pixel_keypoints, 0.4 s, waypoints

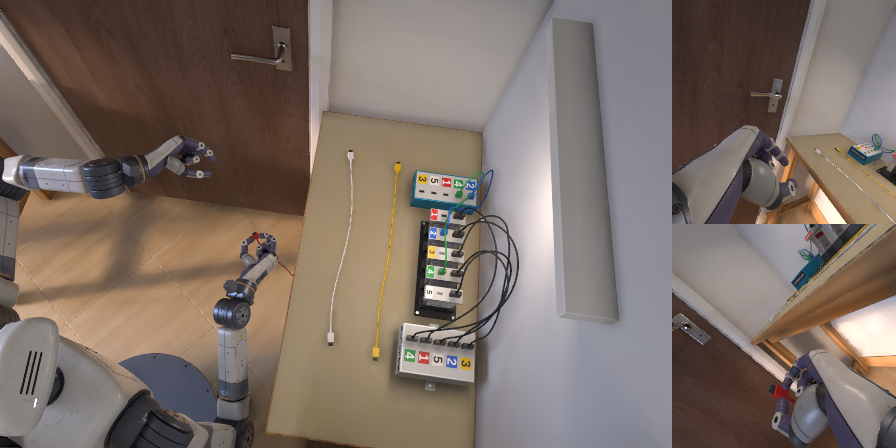R -213 29 1373, -27 -84 47, 96 -24 14, 4, tips 16 32 107, 19 57 109, 7 45 62, -10 43 56, -22 42 51. L -293 -134 1168, 79 31 53, -24 95 -20, 10, tips 15 -29 124, 15 -64 125, 7 -44 74, -10 -40 66, -21 -39 60. Base. Camera 2000, 4 -40 -91

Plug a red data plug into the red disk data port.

R429566472416507473422505473t501512491i504482486m500500500r500500500l500500500 L316366467366409468371386469t499500500i500500500m500500500r500500500l500500500 B500500500
